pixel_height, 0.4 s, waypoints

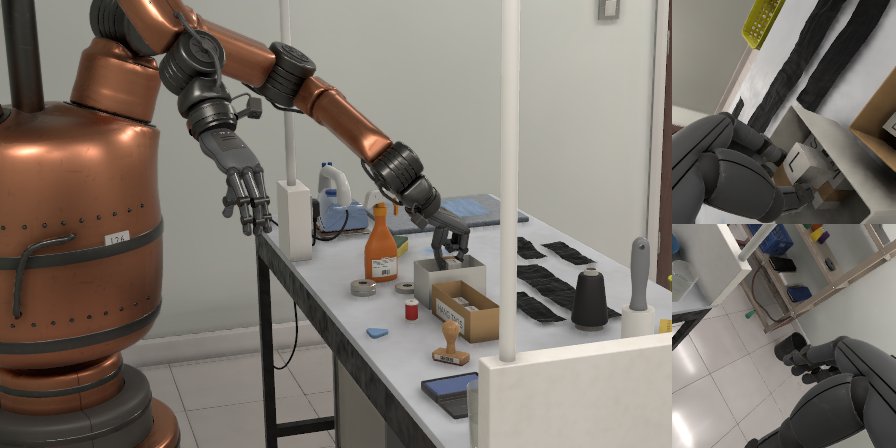R -126 354 1380, 0 100 0, 53 0 -85, 81, tips 13 -10 103, 18 89 104, 3 90 105, -11 90 102. L 186 586 1919, -6 99 16, -95 0 -32, 5, tips 13 -26 105, 13 -52 106, 5 -36 61, -8 -34 54. Camera 656, -1 26 97, 100 3 0

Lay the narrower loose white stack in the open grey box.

R244217302500500500500 L448273050500500500497t500498499i500502500m500500500r500500499
